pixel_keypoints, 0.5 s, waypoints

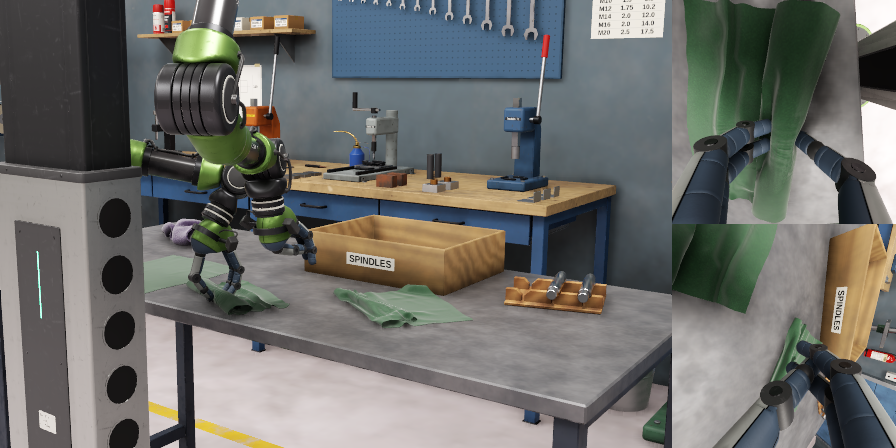R -63 73 1644, 42 60 68, 35 -80 49, 0, tips 0 30 138, 12 23 153, -12 9 149. L -243 139 1737, 6 97 22, -83 18 -53, 23, tips 0 19 145, 12 -20 147, -12 -21 146. Base. Camera 458, 0 -99 -17

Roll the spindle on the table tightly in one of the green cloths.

R439498500465561500469548500t500504497i500494500m500502501 L376516498377602500387597498t500483494i500514496m500514496 B500500500
